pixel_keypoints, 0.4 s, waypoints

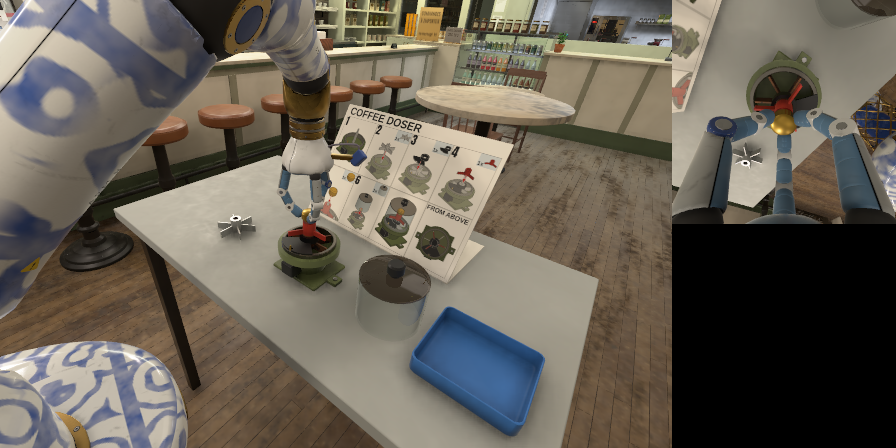R -53 -25 639, -3 85 53, -61 41 -68, 23, tips 0 -21 146, 17 11 146, -16 10 145. Base. Camera 1280, 4 -85 -53

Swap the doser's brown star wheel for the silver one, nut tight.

R471391499477476492467485507t500514494i487488492m515492492 B500500500
